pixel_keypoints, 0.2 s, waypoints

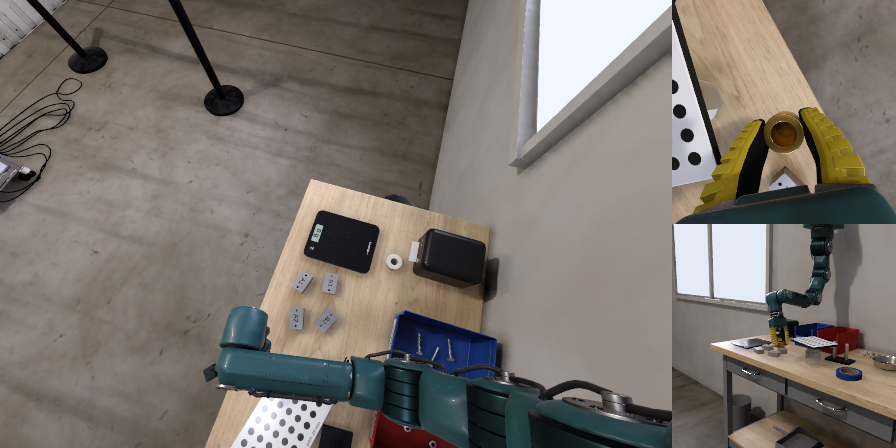R -208 332 647, -18 61 77, -84 -50 19, 35. Base. Camera 818, 0 -36 -93

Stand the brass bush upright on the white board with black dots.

R413678491424704493409687491
